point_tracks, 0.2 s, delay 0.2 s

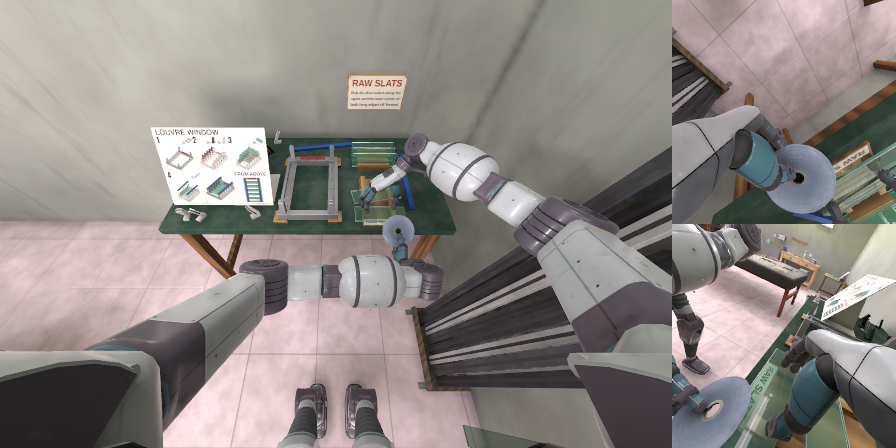R 174 -68 886, 0 74 67, -99 7 -8, 88, tips 21 2 153, 34 111 155, 10 111 153. L 248 65 868, 6 -77 64, 3 -64 -77, 2, tips 24 -42 154, 33 -67 154, 9 -63 153. Base. Head 0 54. Camera 729, 0 -58 -81
0: (383.4, 179.4, 0.805)
1: (392.2, 204.9, 0.890)
2: (365.5, 206.7, 0.881)
3: (0.021, 0.002, 0.153)
4: (0.034, 0.111, 0.155)
5: (0.010, 0.111, 0.153)
10: (403.0, 267.5, 0.791)
11: (399.6, 238.1, 0.859)
12: (398.2, 241.5, 0.877)
13: (0.024, -0.042, 0.154)
14: (0.033, -0.067, 0.154)
15: (0.009, -0.063, 0.153)
base: (0.000, 0.000, 0.000)
head: (0.002, 0.951)

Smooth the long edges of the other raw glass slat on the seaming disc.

0: (383.8, 183.7, 0.822)
1: (391.6, 209.0, 0.905)
2: (366.1, 210.3, 0.895)
3: (0.022, 0.005, 0.154)
4: (0.034, 0.110, 0.155)
5: (0.009, 0.111, 0.154)
10: (381.4, 266.8, 0.795)
11: (379.5, 238.4, 0.868)
12: (378.6, 241.5, 0.882)
13: (0.027, -0.077, 0.141)
14: (0.030, -0.053, 0.149)
15: (0.007, -0.054, 0.148)
